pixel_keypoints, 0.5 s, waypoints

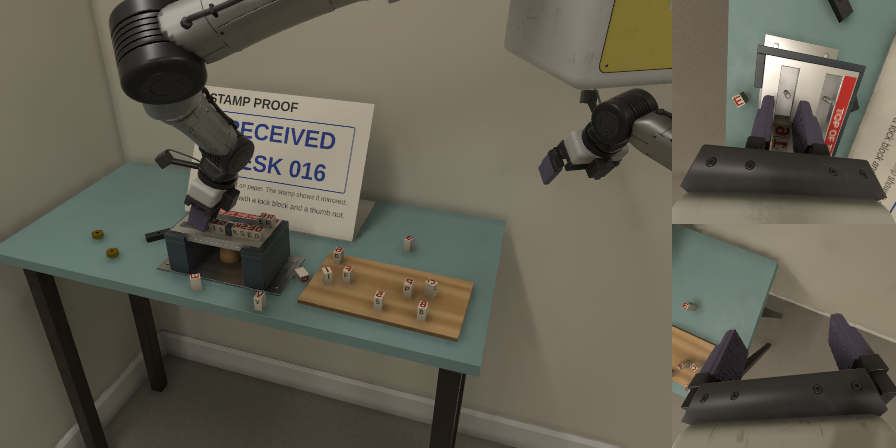R 442 -100 1058, -11 41 91, 98 -10 16, 94. L -258 -11 1094, -38 71 59, 33 -49 81, 24. Base. Camera 1422, 0 -86 -52

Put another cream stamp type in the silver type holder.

R767366500 L383413496373476498360494494 B500500500
